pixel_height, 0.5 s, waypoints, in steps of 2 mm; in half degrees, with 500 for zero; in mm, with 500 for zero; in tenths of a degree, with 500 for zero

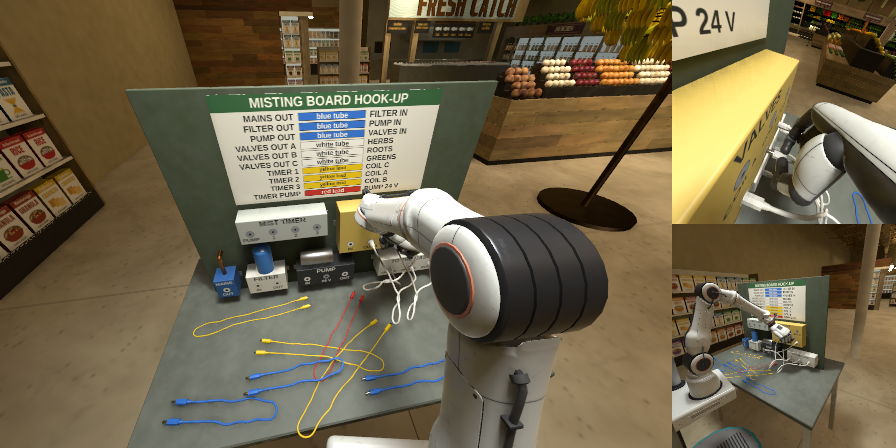R 208 576 646, -7 94 35, 98 0 18, 0, tips 26 50 154, 27 78 157, 9 64 88, -14 62 79, -31 59 72. Base. Camera 1584, 0 59 81, 100 0 0

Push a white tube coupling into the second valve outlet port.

R393245504500500500500t502515493i501486492m500501499r500500500l500500500 B500500500
